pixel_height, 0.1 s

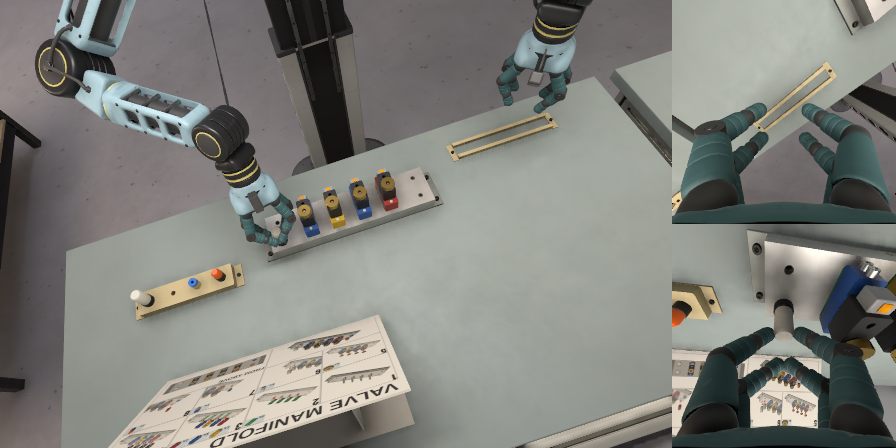R -208 666 309, 18 90 -40, 91 0 41, 18, tips 19 -17 131, 19 18 131, -19 7 128, -19 -7 128. L 268 590 522, 0 100 -1, -90 0 43, 35, tips 18 26 131, 19 -26 131, -19 -26 131, -19 26 131. Base. Camera 763, -12 89 43, 99 14 0

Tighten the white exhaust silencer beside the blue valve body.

R278231098500439500508t500495499i500505499m500505500r500495500 L526095172500500500501t500500500i500499500m500500500r500500500 B500500500
